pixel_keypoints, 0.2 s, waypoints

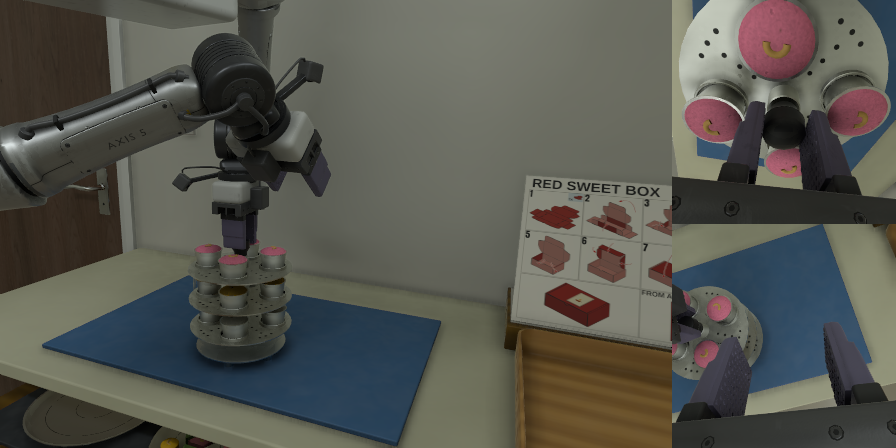R -51 -62 618, 33 50 80, 88 14 -45, 58. L -166 25 800, -3 97 23, 27 -21 94, 30. Base. Camera 426, 4 -97 -23

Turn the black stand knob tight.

R420337500 L403417500410515497398525503 B500500500
